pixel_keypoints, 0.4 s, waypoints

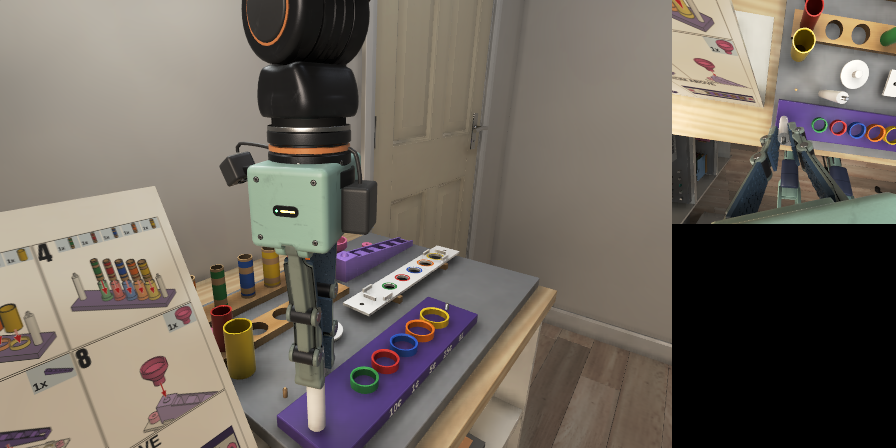R -19 121 349, 1 95 31, 31 -30 90, 17. Base. Camera 345, -1 -95 -32

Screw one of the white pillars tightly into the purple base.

R474517491463727476492676507 B499500500
